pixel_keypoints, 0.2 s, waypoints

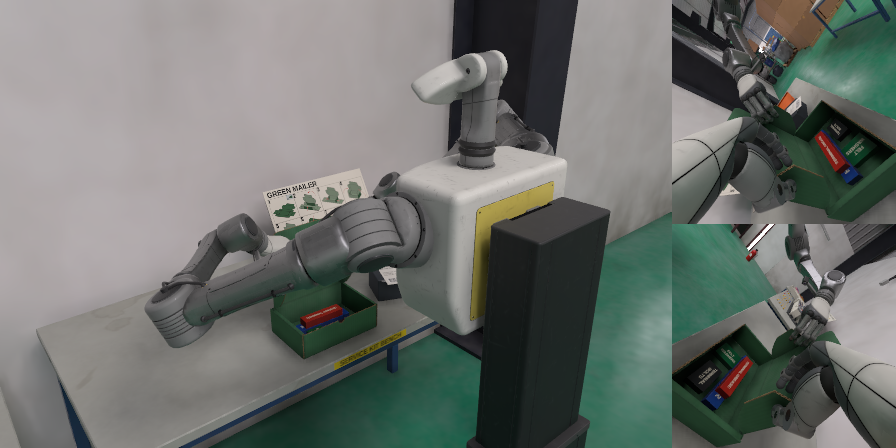R 26 82 1673, -29 79 54, -81 11 -58, 25, tips 16 33 132, 25 72 134, 6 76 134, -11 75 131. L -147 135 1559, -6 72 69, -80 38 -46, 21, tips 16 -34 132, 24 -69 134, 6 -74 134, -11 -72 131. Base. Camera 1726, -3 -92 -39

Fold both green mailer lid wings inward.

R523496500514542500505545502t499505499i500499500m500500500r500500500 L446532498441581501450573498t499495499i500500500m500499500r500500500 B500501500
